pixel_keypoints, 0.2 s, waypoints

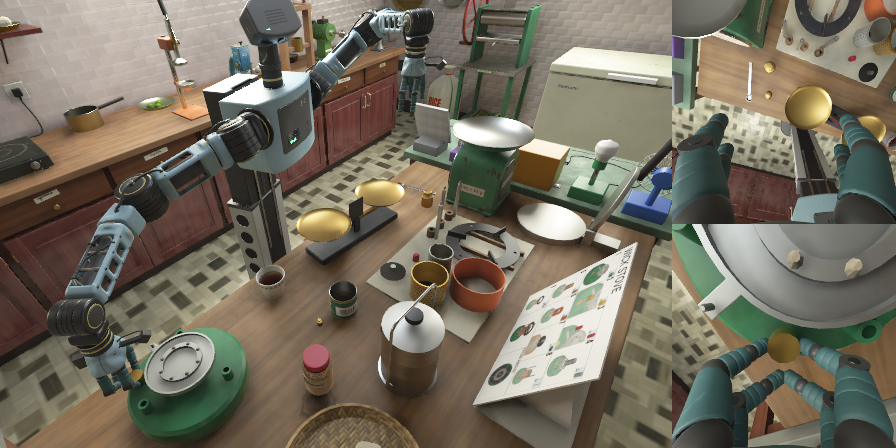R -465 346 793, 5 79 61, 41 54 -73, 25, tips 19 -21 130, 19 21 131, -19 5 126, -19 -5 126. L 240 -388 1130, 5 79 61, -39 58 -71, 112, tips 19 66 131, 19 -66 131, -19 -66 131, -19 66 131. Base. Camera 815, -5 -79 -61

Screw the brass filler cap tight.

R270676514298712506289732520t500516494i500473488m500488494r500512494 L577256500569327500579306500 B500500500
